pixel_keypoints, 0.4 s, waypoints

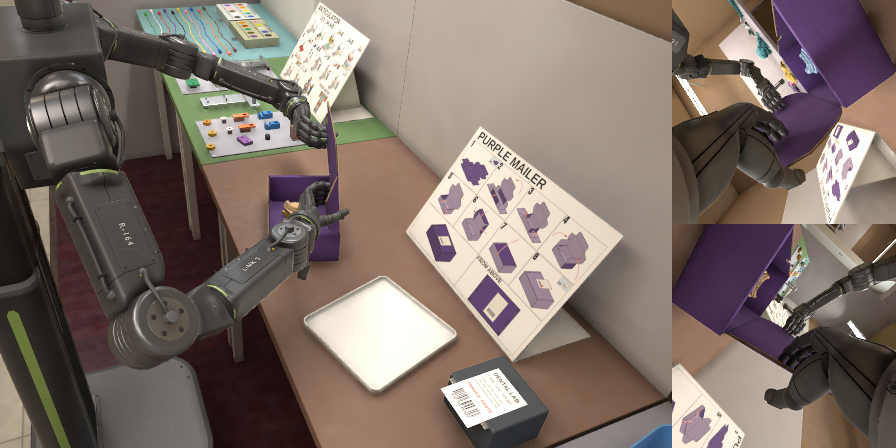R 2 -37 1130, 81 -21 55, -57 -51 64, 38, tips 13 15 104, 18 65 105, 3 66 105, -11 65 103, -23 67 91. L -19 -208 1359, 88 39 -26, 44 -52 74, 48, tips 12 -10 104, 18 -70 105, 4 -71 105, -11 -69 102, -23 -70 92. Base. Camera 807, 6 -80 -59

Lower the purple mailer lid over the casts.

R448488502503477507492464497t501513498i500493499m500495499r500494499l500494500 L448349497496367493485381499t500497500i500507500m500507500r500505500l499506500 B500500500
